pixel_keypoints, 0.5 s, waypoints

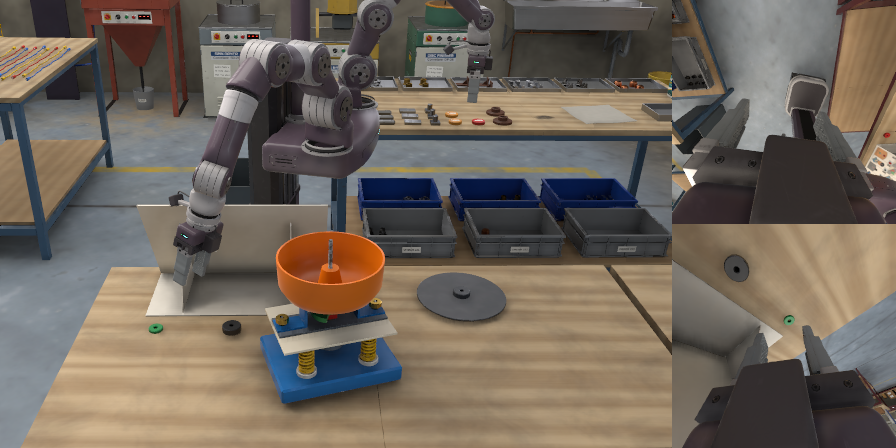R -310 104 1467, -29 86 42, -48 25 -84, 52. L 417 -396 2104, -2 89 45, -22 43 -87, 94. Base. Camera 914, 2 -89 -45

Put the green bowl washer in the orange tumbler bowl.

R325556534324607539306632541 L639246500634313500636298500 B500500500
